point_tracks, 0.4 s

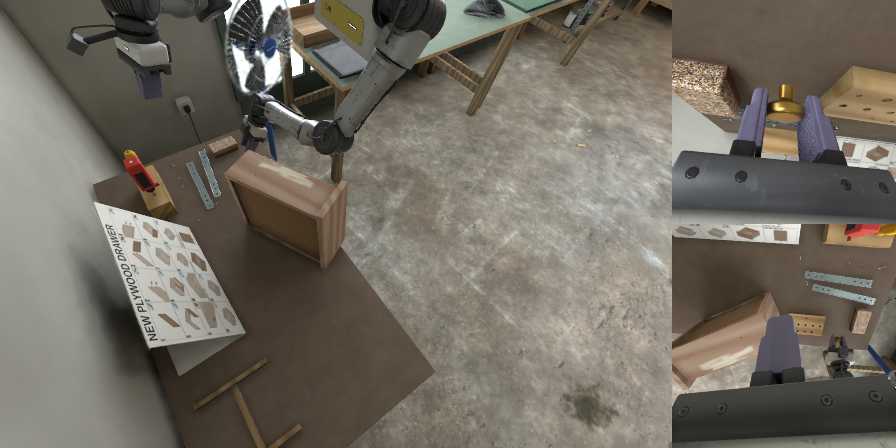R -387 -278 647, -22 67 71, -75 -58 32, 0. L -338 -302 1190, -46 68 57, 56 72 -41, 29. Base. Camera 1700, 5 -53 -85
0: (136.2, 25.8, 0.562)
1: (152.6, 92.3, 0.644)
2: (147.3, 88.1, 0.650)
10: (257.0, 117.4, 1.122)
11: (250.0, 148.7, 1.180)
12: (244.4, 140.8, 1.200)
base: (0.000, 0.000, 0.000)

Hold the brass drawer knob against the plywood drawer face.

0: (136.6, 26.1, 0.562)
1: (153.1, 92.5, 0.644)
2: (147.7, 88.3, 0.651)
10: (273.0, 103.9, 1.096)
11: (263.3, 134.3, 1.161)
12: (260.9, 131.1, 1.169)
